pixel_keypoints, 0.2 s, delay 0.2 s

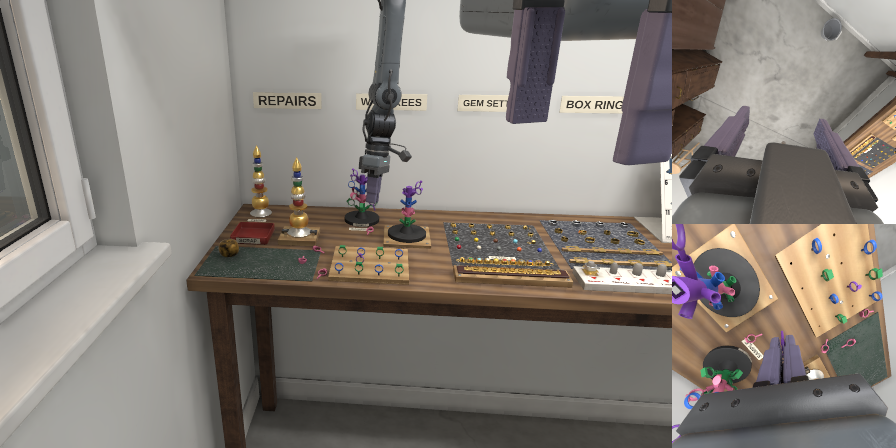R 103 -73 1452, -9 97 24, -42 18 -89, 8. L 148 -64 315, 1 92 40, -25 -38 89, 94. Base. Camera 628, -1 -92 -39

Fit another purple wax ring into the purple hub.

R547367538556428523550429526 L781083500 B500500500
